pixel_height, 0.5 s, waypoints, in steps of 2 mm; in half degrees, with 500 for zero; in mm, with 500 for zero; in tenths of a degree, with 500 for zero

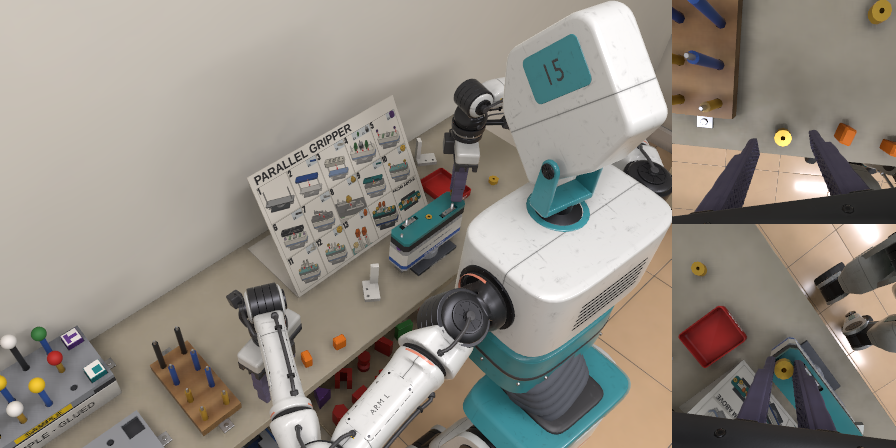R 270 1076 1079, 0 100 -1, -6 -1 -100, 24. L -120 1173 654, 1 100 0, 55 -1 83, 67. Base. Camera 2070, 0 74 67, 100 0 0

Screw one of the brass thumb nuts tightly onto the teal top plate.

R455191495500535500477 L275379448 B500500500
